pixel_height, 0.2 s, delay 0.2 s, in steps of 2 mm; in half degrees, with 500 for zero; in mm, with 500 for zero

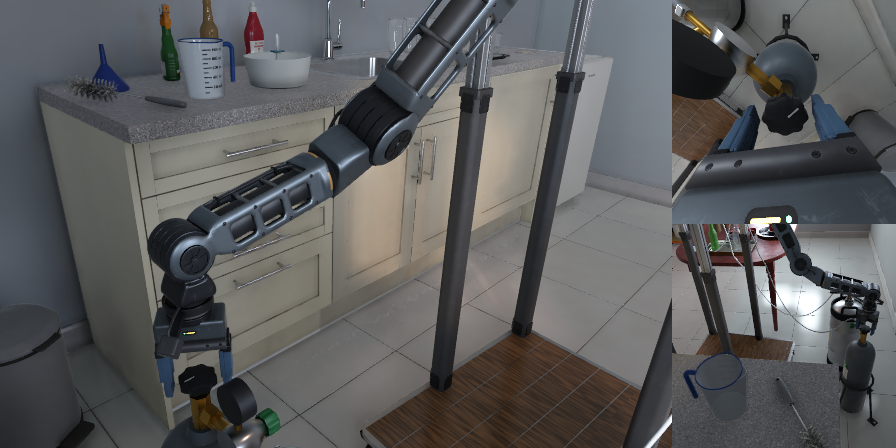R -198 544 613, 1 100 0, -99 1 -16, 74. Camera 1191, 1 42 91, 100 -1 0

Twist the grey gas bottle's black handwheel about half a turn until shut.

R196362341
